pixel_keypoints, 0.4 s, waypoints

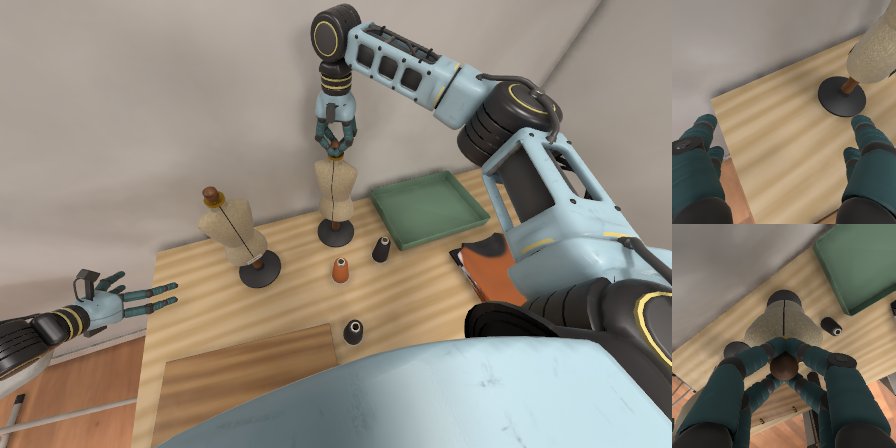R 0 -191 555, -1 58 82, 97 21 -14, 0, tips 19 -4 130, 19 7 130, -19 6 130, -19 -5 130. L -468 156 553, 14 -16 98, 98 16 -12, 112, tips 19 73 127, 19 -73 127, -19 -73 127, -19 73 127. Base. Head -19 55. Camera 730, 0 -57 -82

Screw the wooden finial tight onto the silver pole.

R499308499493383497505384501t499489501i500508501m500509501r500490501 L250634498t500500499i500500499m500500500r500501499 B500500500
